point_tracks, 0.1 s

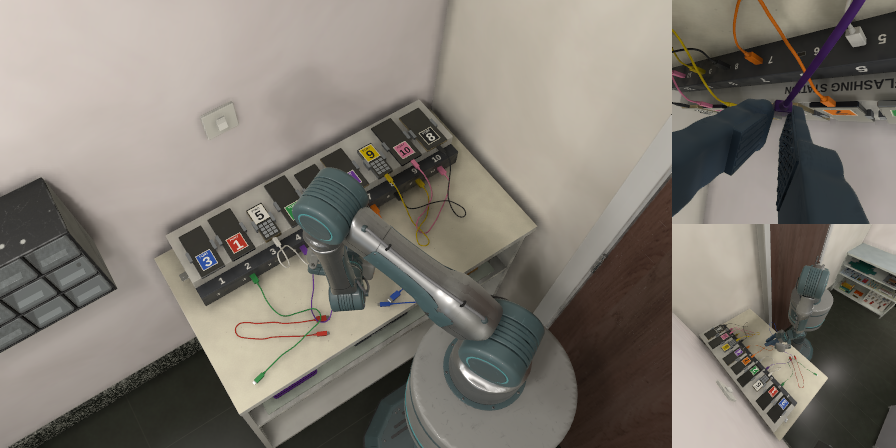R 46 34 1637, 8 -51 86, -98 -20 -2, 10. Base. Camera 2403, -3 -48 -88
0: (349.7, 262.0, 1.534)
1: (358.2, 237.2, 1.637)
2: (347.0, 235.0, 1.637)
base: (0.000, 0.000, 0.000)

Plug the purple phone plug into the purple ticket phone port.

0: (368.8, 242.5, 1.560)
1: (364.4, 218.7, 1.665)
2: (354.4, 219.1, 1.661)
